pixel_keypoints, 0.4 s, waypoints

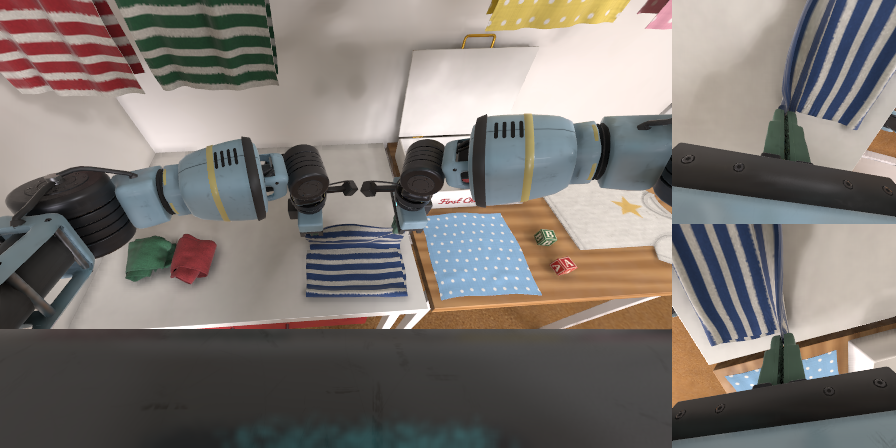R 145 7 614, -1 48 88, -6 -87 48, 3. L -53 12 623, -1 47 88, 7 88 -47, 2. Base. Head 0 55. Camera 737, 0 -57 -82

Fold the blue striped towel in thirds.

R575494498561532507559515508 L473497497477534506477517506 B500500500 E500499
